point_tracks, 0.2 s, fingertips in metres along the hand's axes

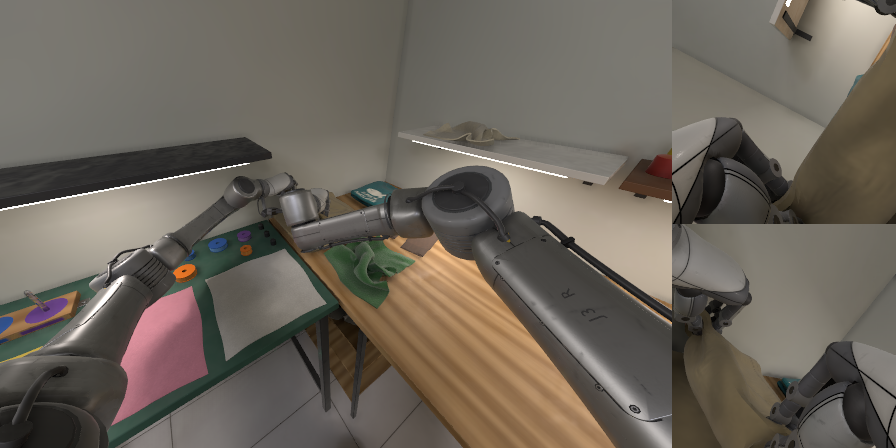R -60 -31 750, 10 50 86, 20 -86 48, 3, tips 16 38 135, 27 57 137, 7 57 138, -11 54 132. L -170 -116 880, 14 23 96, -72 69 -6, 3, tips 16 -37 135, 26 -56 136, 5 -57 138, -11 -53 132. Base. Head 15 33. Camera 498, 0 -84 -55
0: (310.1, 191.2, 0.647)
1: (316.2, 216.5, 0.744)
2: (317.8, 210.8, 0.755)
3 thumb: (0.016, 0.038, 0.135)
4 index: (0.027, 0.057, 0.137)
5 middle: (0.007, 0.057, 0.138)
6 ring: (-0.011, 0.054, 0.132)
10: (280.1, 181.1, 0.764)
11: (289.6, 195.6, 0.879)
12: (293.8, 191.6, 0.881)
13 thumb: (0.016, -0.037, 0.135)
14 index: (0.026, -0.056, 0.136)
15 middle: (0.005, -0.057, 0.138)
16 ring: (-0.011, -0.053, 0.132)
base: (0.000, 0.000, 0.000)
head: (0.261, 0.575)

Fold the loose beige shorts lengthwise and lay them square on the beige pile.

0: (306.4, 195.6, 0.648)
1: (313.0, 220.7, 0.744)
2: (314.4, 215.7, 0.754)
3 thumb: (0.023, 0.084, 0.110)
4 index: (0.017, 0.027, 0.121)
5 middle: (0.005, 0.038, 0.127)
6 ring: (-0.011, 0.052, 0.131)
10: (277.8, 184.5, 0.765)
11: (286.5, 198.8, 0.879)
12: (290.5, 195.6, 0.881)
13 thumb: (0.024, -0.086, 0.109)
14 index: (0.017, -0.027, 0.122)
15 middle: (0.005, -0.037, 0.127)
16 ring: (-0.011, -0.052, 0.132)
base: (0.000, 0.000, 0.001)
